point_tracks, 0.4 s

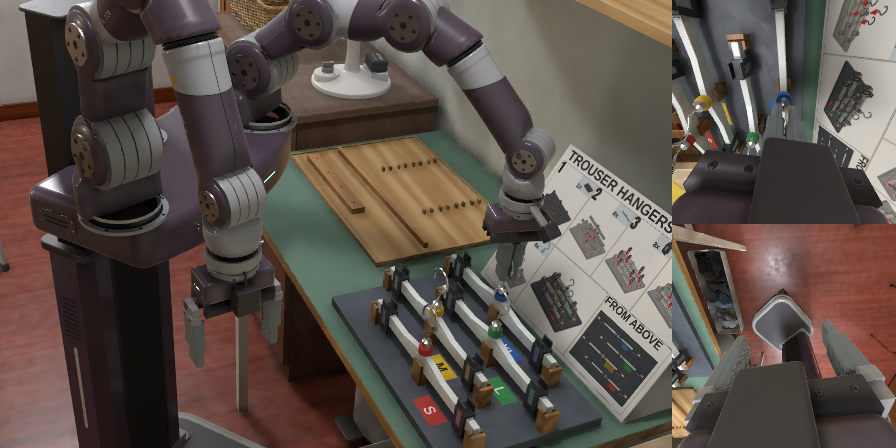R -135 156 1090, -6 84 54, -86 23 -46, 94. L 288 79 1395, -6 84 53, 98 -4 17, 7. Base. Camera 931, 6 -84 -53
0: (232.1, 267.3, 1.026)
1: (271.4, 328.7, 1.117)
2: (192.4, 354.7, 1.064)
10: (517.9, 209.0, 1.331)
11: (513.2, 269.4, 1.397)
12: (498.0, 270.2, 1.393)
base: (0.000, 0.000, 0.000)

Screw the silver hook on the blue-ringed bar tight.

0: (232.2, 267.2, 1.026)
1: (271.4, 328.6, 1.117)
2: (192.5, 354.6, 1.064)
10: (518.2, 209.4, 1.332)
11: (511.1, 272.6, 1.391)
12: (500.5, 267.7, 1.401)
